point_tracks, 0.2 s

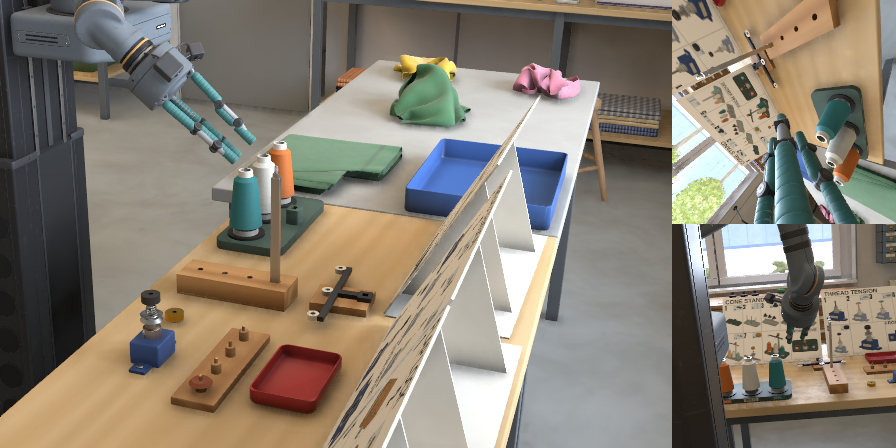R -162 -124 1598, 72 68 13, -69 70 18, 35. Base. Camera 682, 3 -93 -37
0: (180.9, 95.9, 1.582)
1: (247.1, 134.8, 1.593)
2: (224.4, 159.1, 1.603)
base: (0.000, 0.000, 0.000)

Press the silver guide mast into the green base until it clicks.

0: (182.7, 106.6, 1.540)
1: (250.4, 146.8, 1.549)
2: (226.6, 172.0, 1.554)
